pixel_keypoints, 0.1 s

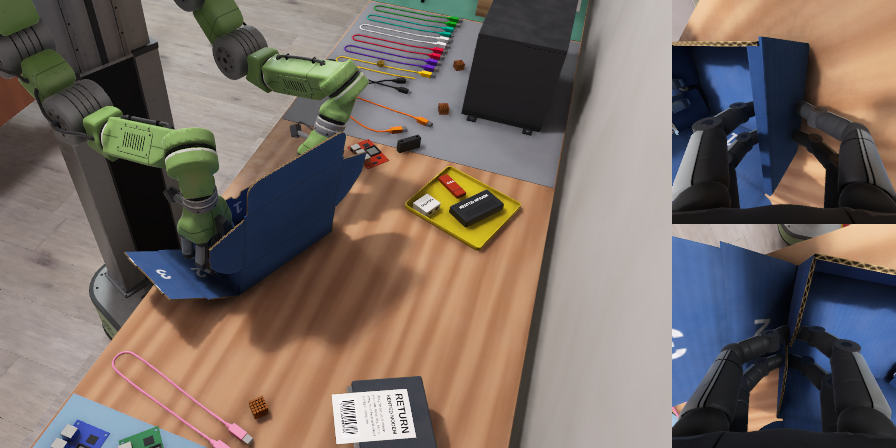R -229 67 1102, -1 69 72, 57 -59 58, 0, tips 19 2 141, 18 14 144, -18 6 142, -18 -6 141. L -65 -49 1227, -32 87 36, 62 -10 78, 32, tips 19 19 144, 18 -28 145, -18 -28 145, -18 17 143. Base. Camera 891, 3 -69 -72

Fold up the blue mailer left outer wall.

R369489507373562506381552506t500518487i500464478m500472482r500528481 L487388506475465502464468513t500498499i500514497m500517496r500495498 B500500500
